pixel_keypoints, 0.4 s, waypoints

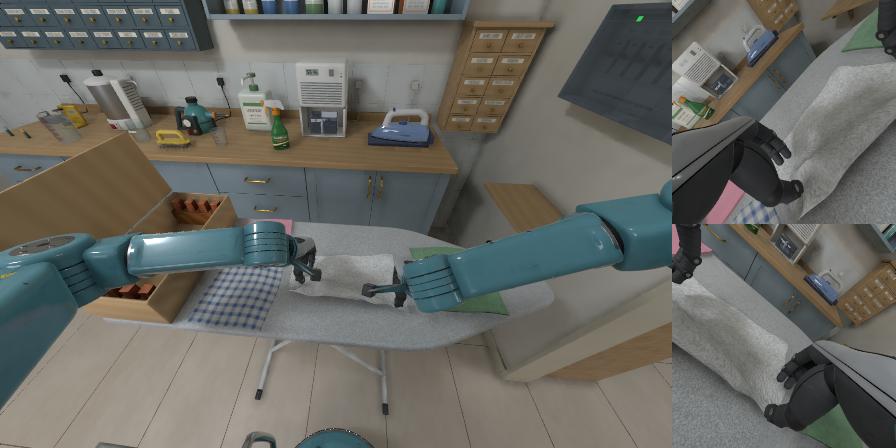R 144 160 521, -1 76 65, 24 -63 74, 34, tips 15 22 124, 21 71 125, 4 72 125. L -77 119 566, -1 76 65, -24 63 -74, 34, tips 15 -22 124, 21 -71 125, 4 -72 125. Base. Head 6 43. Camera 1399, 0 -73 -68

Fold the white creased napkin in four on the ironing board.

R573529501563606473561574493t500500500i500500500m500500500 L465499502466568486471548483t501500500i500500500m500500500 B500500500
